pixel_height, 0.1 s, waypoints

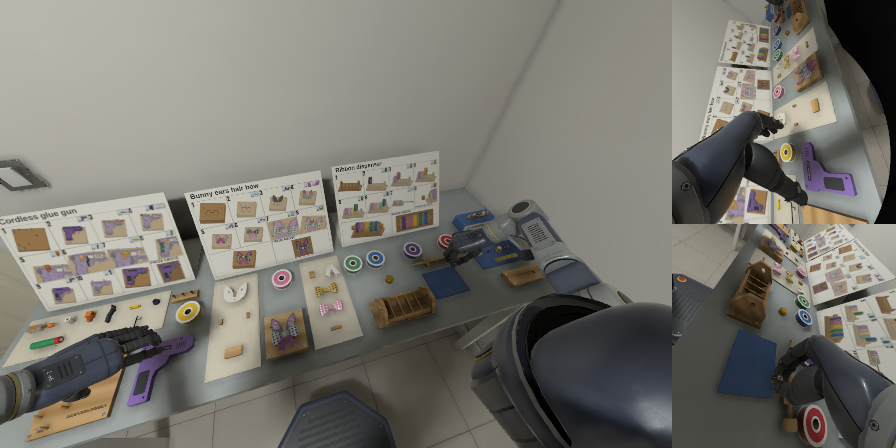R 398 626 419, 0 100 1, -100 0 5, 6, tips 15 37 124, 23 57 125, 7 57 126, -10 40 61, -21 40 56. L -414 509 94, -24 95 21, -75 -4 -66, 96, tips 15 12 123, 21 -106 124, 4 -106 125, -13 -107 122, -28 -104 102. Base. Camera 688, 0 73 69, 100 0 0

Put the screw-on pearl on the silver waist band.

R446256117513468501494t500505499i500498499m500496498r500500500l500500500 L121368179500500500500t500500500 B501500500
